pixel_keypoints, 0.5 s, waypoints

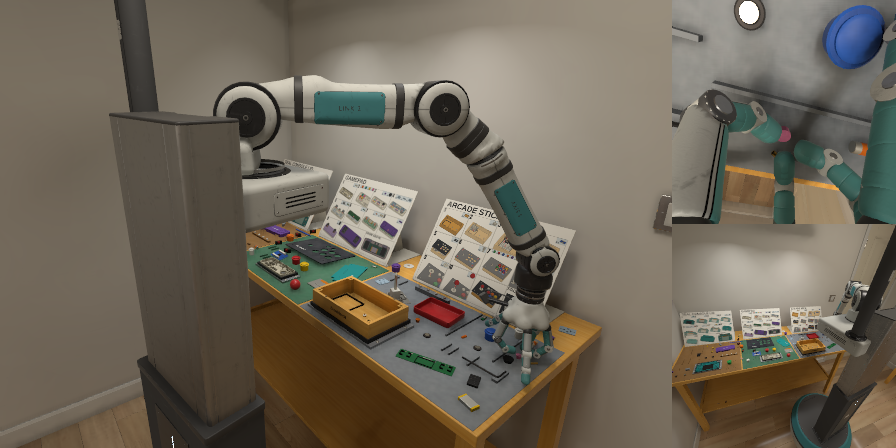R 443 312 974, -1 95 33, 100 1 1, 18, tips 0 -17 133, 110 -36 132, 10 14 132, -10 14 132, -110 -36 132. Base. Camera 1465, 1 -95 -31

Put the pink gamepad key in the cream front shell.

R688630503674694503686694503t500502500i503499496m499499500r501499500l497499496
